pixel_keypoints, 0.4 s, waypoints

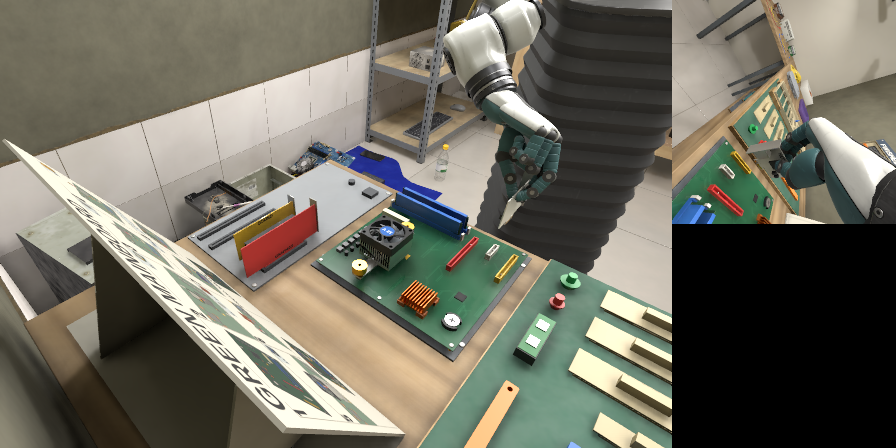R 259 -45 572, -17 98 14, 80 22 -55, 0, tips 15 41 123, 24 53 125, 6 53 124, -10 43 56, -22 42 51. Base. Camera 441, 1 -78 -62

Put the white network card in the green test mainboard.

R686369552659486551673491551t509547464i492470481m498473481r500500500l501499501 B500500500
